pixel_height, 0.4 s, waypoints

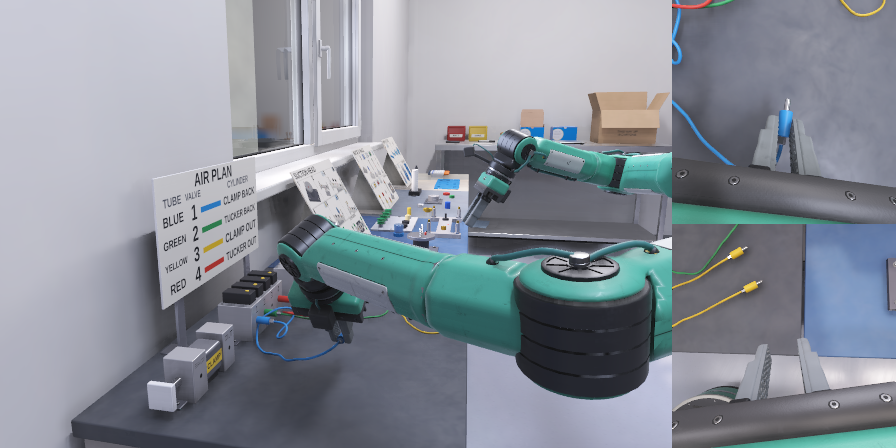R 326 268 1277, -50 86 3, 6 0 100, 28. L 6 356 804, 20 83 52, 94 -1 -35, 13. Camera 430, 0 21 98, 100 1 0

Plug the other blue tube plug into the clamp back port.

R468219161499501500500 L315340073499432501487
